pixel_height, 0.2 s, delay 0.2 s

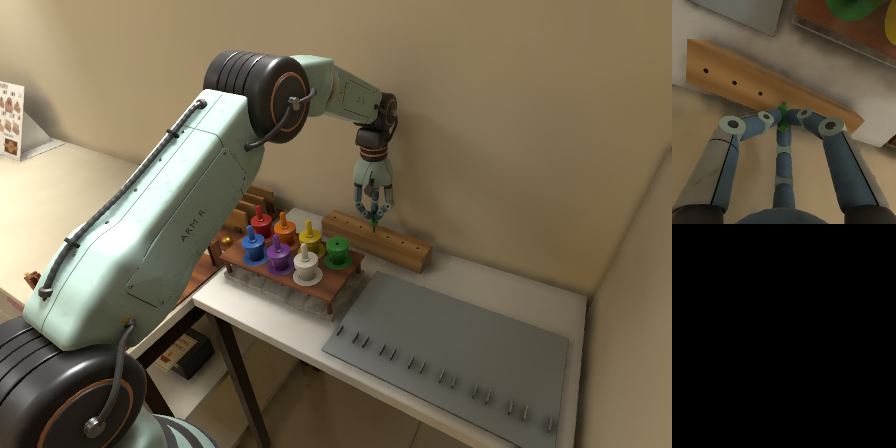R 62 529 753, 0 100 0, -76 0 65, 8, tips 0 -12 147, 9 5 147, -12 7 147. Base. Camera 644, -3 60 80, 100 5 0

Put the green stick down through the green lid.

R369192179500500500492t500507496i491495495m511494495 B500500500
